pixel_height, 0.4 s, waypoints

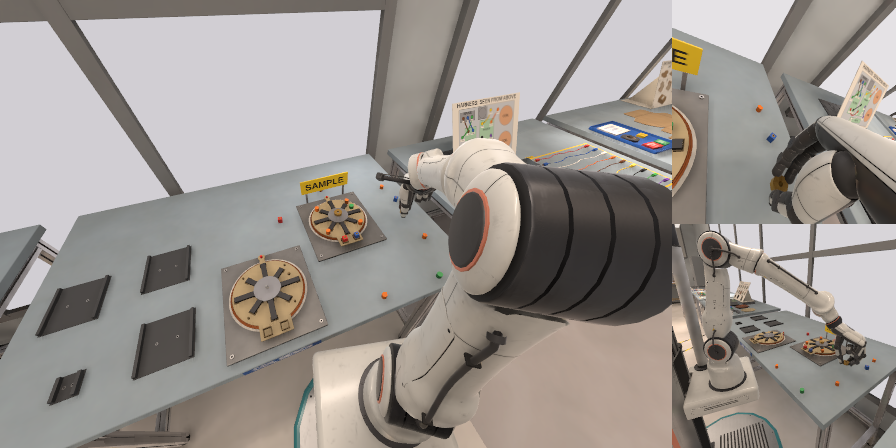R 251 563 599, 2 100 0, 33 -1 94, 18, tips 21 47 176, 33 85 177, 8 87 178, -14 60 79, -31 59 72. Base. Head -8 47. Camera 631, 0 73 68, 100 0 0

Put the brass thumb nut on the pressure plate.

R390206090500459502485t504533488i497484494m500484493r500501499l501500500 E501500
